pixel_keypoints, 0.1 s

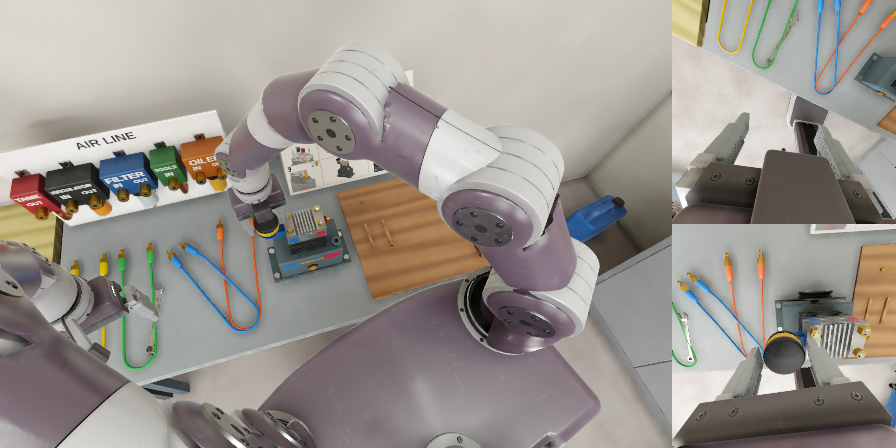R -148 -5 774, 0 48 88, 91 -36 19, 62. L -341 164 575, 0 48 88, 85 -46 25, 94. Base. Camera 906, 0 -48 -88

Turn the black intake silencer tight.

R418448500411505500447485500 L235622500319626500246683500 B500500500
